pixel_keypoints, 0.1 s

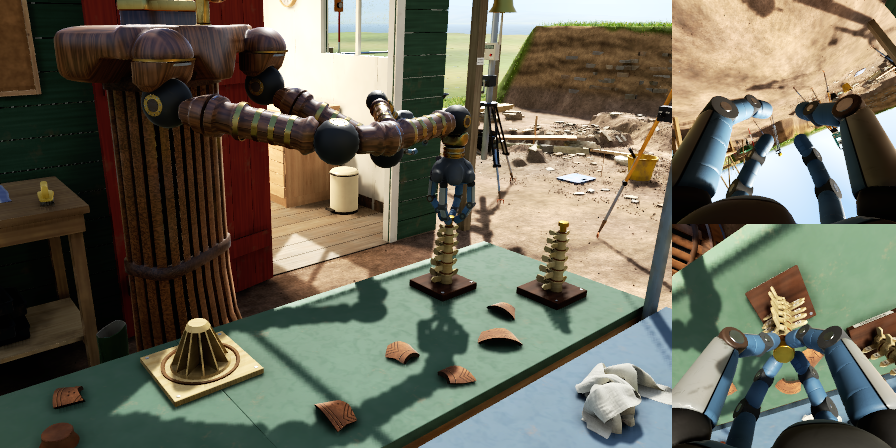R 333 -21 1711, 0 95 32, 82 18 -54, 22, tips 0 -21 179, 20 -5 178, 4 21 178, -21 4 177. L 328 -330 2377, 62 46 64, -70 -4 71, 48, tips 0 34 179, 34 0 179, 0 -34 179, -34 0 179. Base. Camera 769, 0 -95 -33

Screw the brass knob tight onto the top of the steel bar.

R614428499608486499616490500t501515492i481512488m489479488r519488489 L563353500571378502587377498t500500500i500500500m500500500r501500500
